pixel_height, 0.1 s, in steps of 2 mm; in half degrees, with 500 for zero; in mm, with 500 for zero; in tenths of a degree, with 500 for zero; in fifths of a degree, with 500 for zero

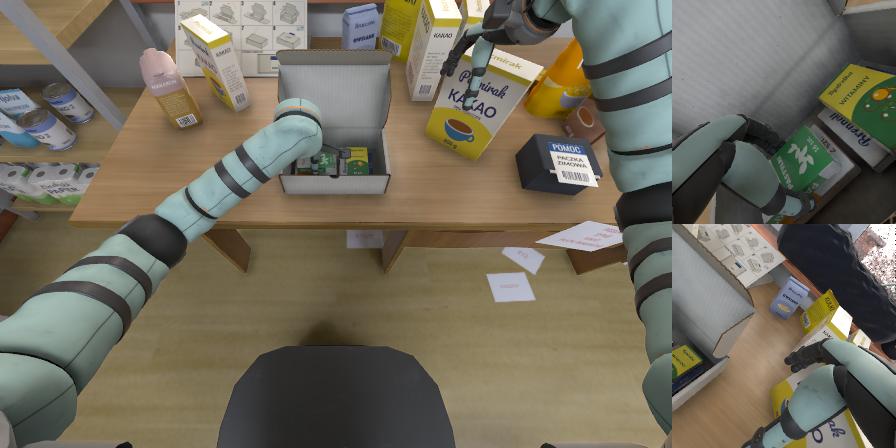R 202 262 402, -13 99 -7, -9 6 99, 81, tips 12 -12 103, 18 90 104, 4 90 105. L -49 456 414, 0 100 0, 0 0 -100, 49, tips 13 -8 105, 18 -69 106, 4 -70 105. Base. Head 0 48. Camera 1250, 0 88 47, 100 0 0

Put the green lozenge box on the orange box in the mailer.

R445061509498502504500t500500501i500500500m499500500 L315159398500500500503t500502500i500498500m500498500 B500500500
